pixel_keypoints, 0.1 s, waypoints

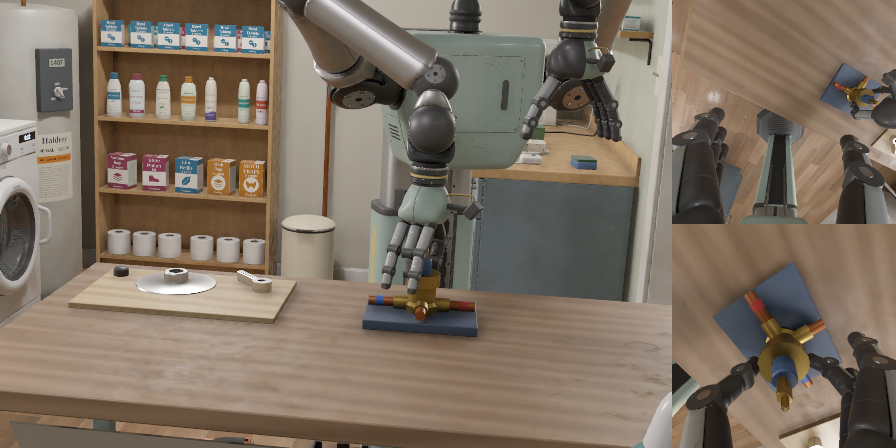R 140 79 1612, -4 98 21, -54 15 -83, 48, tips 0 -34 144, 23 78 145, 0 32 146, -23 78 145. L 382 -154 1637, -4 97 23, -96 3 -27, 126, tips 0 76 145, 23 -74 147, 0 -74 147, -23 -74 147. Base. Camera 1393, 4 -97 -22

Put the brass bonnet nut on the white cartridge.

R590465500593568497577577505t500528491i500500500m500457481r500501500 L737248501690358501770358501 B500500500
